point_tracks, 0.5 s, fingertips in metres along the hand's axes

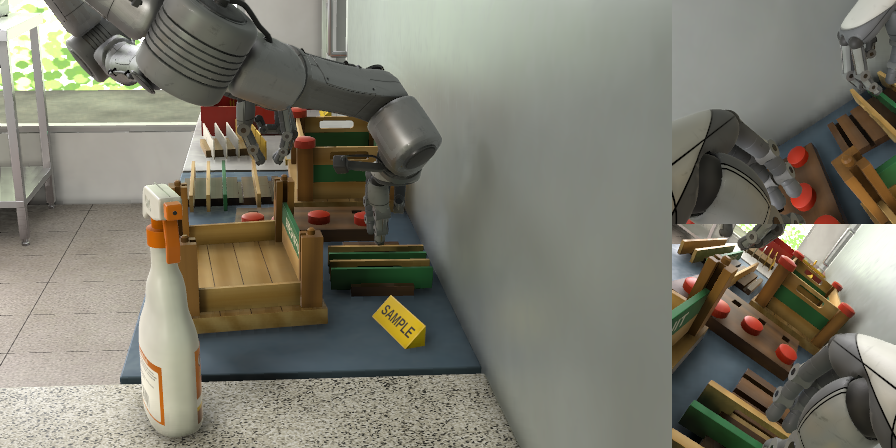R 66 10 1376, -2 87 49, -5 -49 87, 13, tips 16 36 134, 26 65 135, 7 65 135, -11 44 71. L -112 -115 1501, 8 94 34, -98 13 -13, 12, tips 16 -36 134, 26 -65 135, 7 -65 135, -11 -43 71. Base. Camera 1336, 1 -94 -33
0: (381.6, 158.2, 1.318)
1: (379.0, 234.8, 1.362)
2: (376.9, 224.2, 1.391)
3 thumb: (0.016, 0.036, 0.134)
4 index: (0.026, 0.065, 0.135)
5 middle: (0.007, 0.065, 0.135)
6 ring: (-0.011, 0.044, 0.071)
10: (260.1, 83.3, 1.460)
11: (258.1, 155.6, 1.499)
12: (277.3, 153.3, 1.503)
13 thumb: (0.016, -0.036, 0.134)
14 index: (0.026, -0.065, 0.135)
15 middle: (0.007, -0.065, 0.135)
16 ring: (-0.011, -0.043, 0.071)
base: (0.000, 0.000, 0.000)

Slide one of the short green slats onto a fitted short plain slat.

0: (381.4, 158.1, 1.318)
1: (378.8, 234.5, 1.362)
2: (376.8, 224.0, 1.391)
3 thumb: (0.017, 0.036, 0.134)
5 middle: (0.007, 0.064, 0.135)
10: (247.9, 88.4, 1.583)
11: (245.6, 155.0, 1.622)
12: (263.5, 153.1, 1.626)
13 thumb: (0.017, -0.037, 0.134)
15 middle: (0.007, -0.064, 0.136)
